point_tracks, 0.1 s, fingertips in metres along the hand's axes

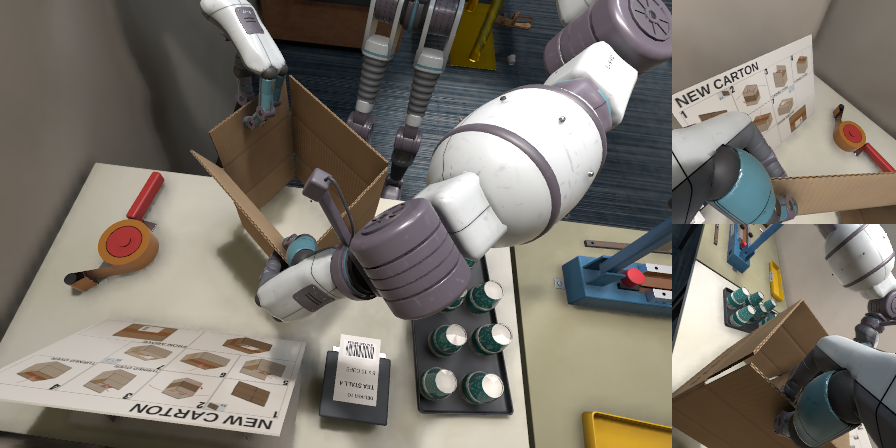R -148 -195 629, -28 66 69, 73 62 -29, 0, tips 21 53 152, 30 70 154, 6 72 154. L -76 44 530, -24 -29 93, 63 -77 -8, 0, tips 22 -44 153, 26 -61 152, 6 -64 152. Base. Camera 784, 3 -45 -89
0: (259.0, 40.5, 0.545)
1: (245.7, 107.6, 0.631)
2: (253.3, 113.6, 0.626)
3 thumb: (0.021, 0.053, 0.152)
4 index: (0.030, 0.070, 0.154)
5 middle: (0.006, 0.072, 0.154)
10: (294.0, 291.0, 0.419)
11: (287.0, 247.9, 0.529)
12: (278.6, 258.4, 0.531)
13 thumb: (0.022, -0.044, 0.153)
14 index: (0.026, -0.061, 0.152)
15 middle: (0.006, -0.064, 0.152)
base: (0.000, 0.000, 0.000)

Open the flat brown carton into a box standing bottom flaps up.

0: (257.5, 48.8, 0.560)
1: (245.2, 112.4, 0.648)
2: (252.2, 118.6, 0.641)
3 thumb: (0.024, 0.076, 0.142)
4 index: (0.029, 0.051, 0.146)
5 middle: (0.006, 0.064, 0.151)
10: (305.1, 280.2, 0.442)
11: (292.4, 241.6, 0.551)
12: (285.2, 252.4, 0.553)
13 thumb: (0.024, -0.068, 0.144)
14 index: (0.029, -0.046, 0.144)
15 middle: (0.007, -0.059, 0.150)
